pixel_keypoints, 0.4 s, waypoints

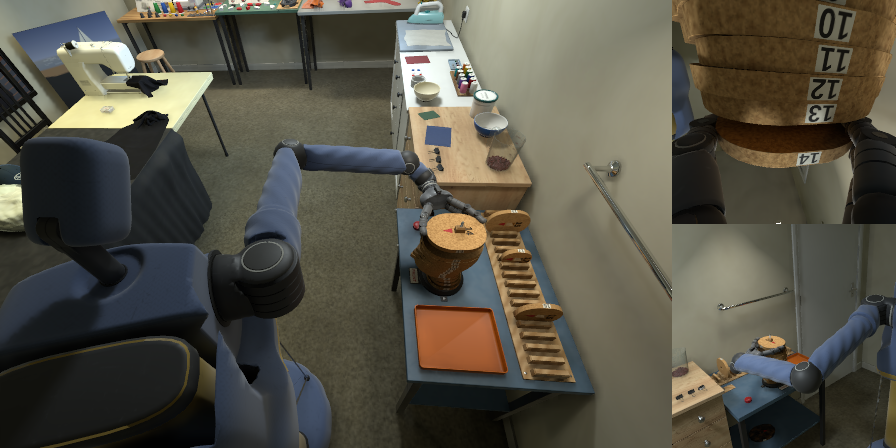R 369 9 997, 13 71 -70, 99 -14 5, 152, tips 0 -93 176, 15 84 181, -15 98 175. Base. Camera 1060, -5 -64 -77

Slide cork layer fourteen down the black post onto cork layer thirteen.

R599470509588512510637501510t500522507i500501500m500463511 B500500500
